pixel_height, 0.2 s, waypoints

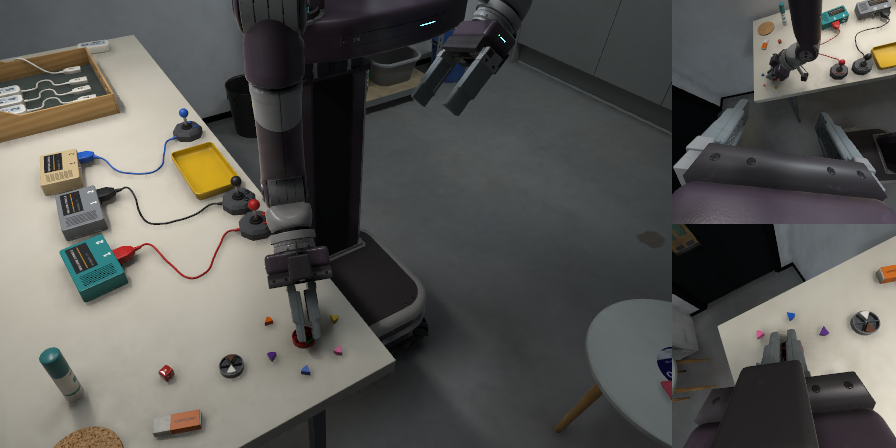R -38 616 451, 18 66 -73, -97 1 -23, 11. L 154 351 678, -59 68 -45, -29 34 89, 94. Camera 644, 0 66 75, 100 -1 0

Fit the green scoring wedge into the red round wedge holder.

R307331028499500500515 L437098294500500500500
